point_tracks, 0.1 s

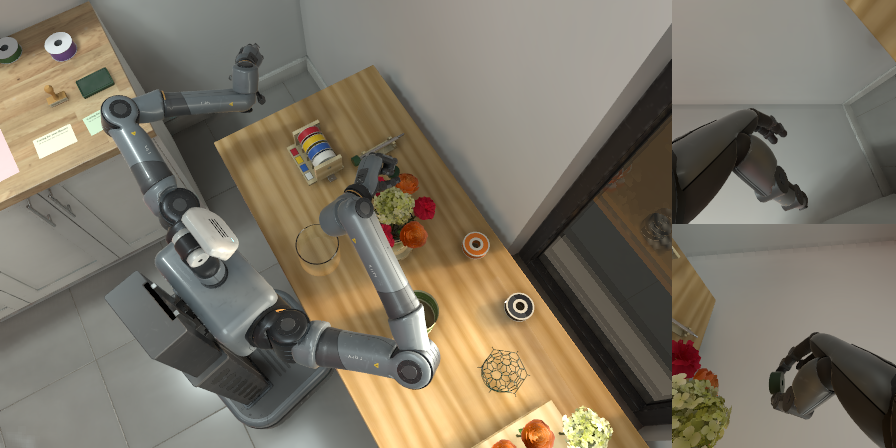R 138 -127 1332, 77 -6 63, -9 -100 2, 13, tips 15 26 123, 25 66 125, 6 45 64, -13 42 57. L -295 -497 1750, -56 -8 83, -53 80 -28, 84, tips 17 3 124, 28 -97 125, 6 -97 124, -13 -40 67. Base. Camera 1558, -4 -37 -93
0: (354.8, 170.0, 1.257)
1: (393.2, 177.0, 1.332)
2: (391.9, 163.1, 1.333)
3: (0.015, 0.026, 0.123)
4: (0.025, 0.066, 0.125)
5: (0.006, 0.045, 0.064)
6: (-0.013, 0.042, 0.057)
10: (258.1, 58.2, 1.651)
11: (231.5, 76.7, 1.735)
12: (250.5, 52.9, 1.765)
13: (0.017, 0.003, 0.124)
14: (0.028, -0.097, 0.125)
15: (0.006, -0.097, 0.124)
16: (-0.013, -0.040, 0.067)
base: (0.000, 0.000, 0.000)

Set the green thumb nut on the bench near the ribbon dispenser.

0: (339.5, 157.2, 1.258)
1: (379.5, 157.3, 1.330)
2: (377.5, 149.3, 1.331)
3: (0.017, 0.035, 0.121)
4: (0.024, 0.057, 0.122)
6: (-0.014, 0.042, 0.057)
10: (258.1, 58.2, 1.651)
11: (231.5, 76.7, 1.736)
12: (250.5, 52.9, 1.765)
14: (0.028, -0.097, 0.124)
16: (-0.013, -0.040, 0.066)
